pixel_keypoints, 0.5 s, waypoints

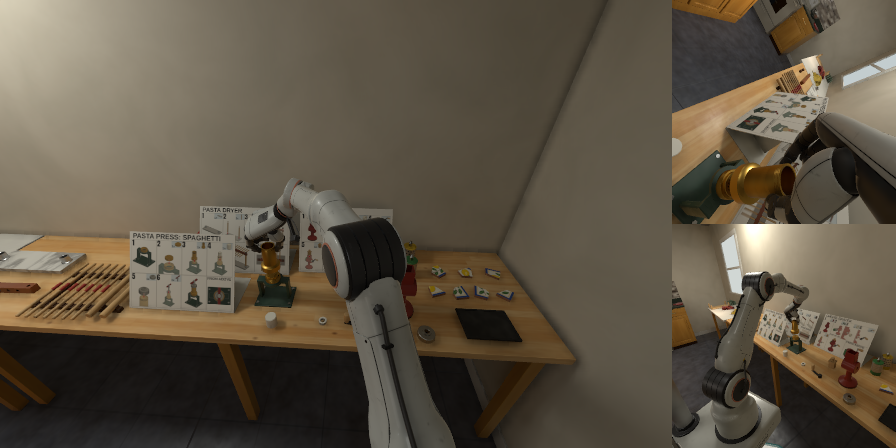R -245 88 914, -3 57 82, -100 5 -7, 25, tips 22 35 176, 22 99 178, 9 64 89, -14 61 80, -31 59 72. Base. Camera 813, 0 -85 -53

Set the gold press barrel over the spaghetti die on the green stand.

R425513508436538507427539508t500525494i502476493m500500500r501500501l501500500 B500500500
